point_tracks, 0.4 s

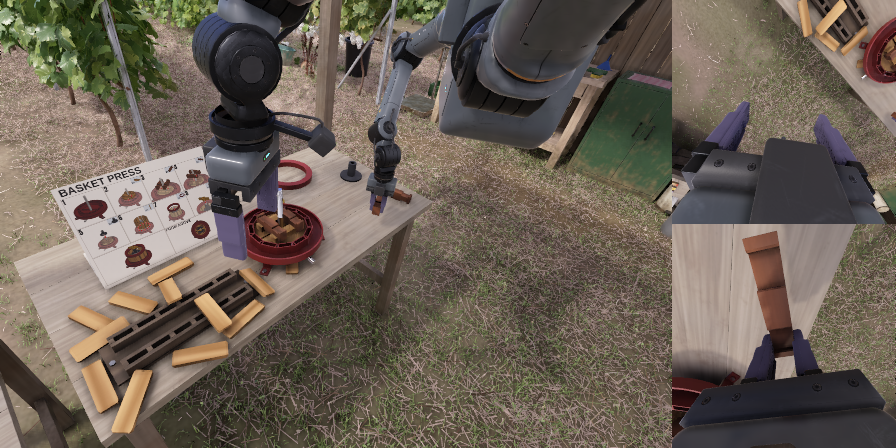R 149 -61 1248, -9 77 63, 95 25 -18, 27. L -113 0 466, -8 77 63, 23 -60 76, 94. Base. Camera 1610, 8 -77 -63
0: (382.0, 177.7, 1.172)
1: (369.8, 204.5, 1.252)
2: (382.6, 207.7, 1.244)
10: (244.0, 141.0, 0.390)
11: (267.4, 199.4, 0.510)
12: (232.2, 250.9, 0.423)
base: (0.000, 0.000, 0.000)

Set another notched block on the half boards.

0: (373.0, 175.4, 1.081)
1: (365.0, 206.7, 1.153)
2: (370.3, 205.7, 1.160)
10: (244.3, 140.9, 0.390)
11: (267.6, 199.3, 0.510)
12: (232.4, 250.8, 0.423)
